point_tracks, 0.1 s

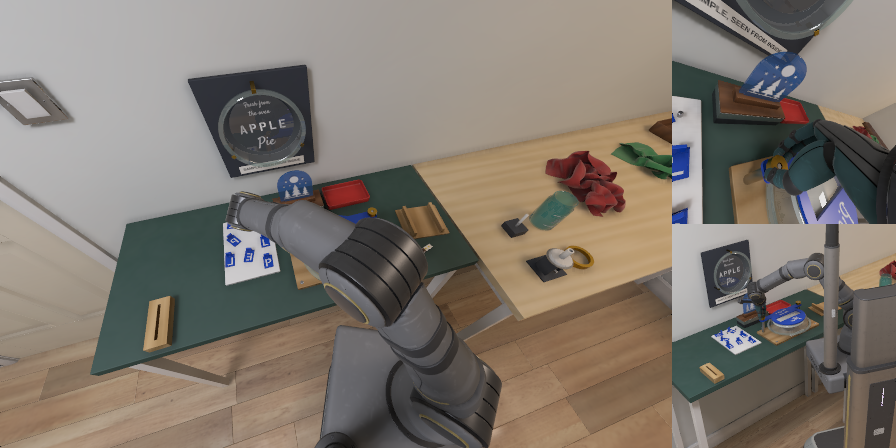R -120 14 689, -1 60 80, 59 -65 48, 17, tips 16 25 104, 20 54 105, 5 56 105. Base. Camera 1460, 0 -60 -80
0: (284.2, 198.3, 0.592)
1: (286.3, 232.6, 0.680)
2: (295.5, 223.7, 0.698)
3: (0.016, 0.025, 0.104)
4: (0.020, 0.054, 0.105)
5: (0.005, 0.056, 0.105)
base: (0.000, 0.000, 0.000)

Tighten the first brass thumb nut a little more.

0: (284.1, 198.2, 0.592)
1: (288.2, 230.7, 0.683)
2: (293.7, 225.3, 0.694)
3: (0.016, 0.050, 0.093)
4: (0.019, 0.042, 0.101)
5: (0.005, 0.043, 0.099)
